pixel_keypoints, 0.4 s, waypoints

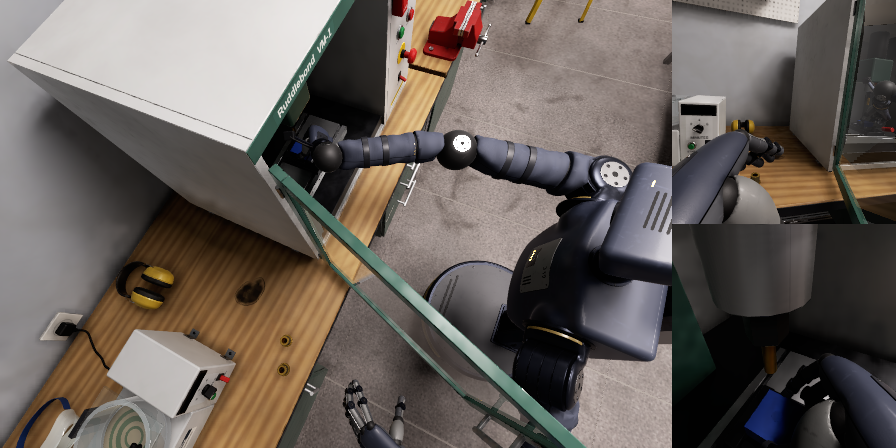R -101 -233 1002, -48 16 86, 25 -92 31, 29, tips 15 16 124, 15 77 125, 6 45 62, -10 43 56, -22 42 51. L 92 372 723, 4 -55 84, 91 37 20, 96, tips 15 12 123, 21 -106 124, 4 -106 125, -13 -107 122, -28 -104 102. Camera 1872, -11 -34 -93

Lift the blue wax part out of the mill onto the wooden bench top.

R491354457471386464473372460t501522496i502481496m500499500r500500500l501499500 L545844499
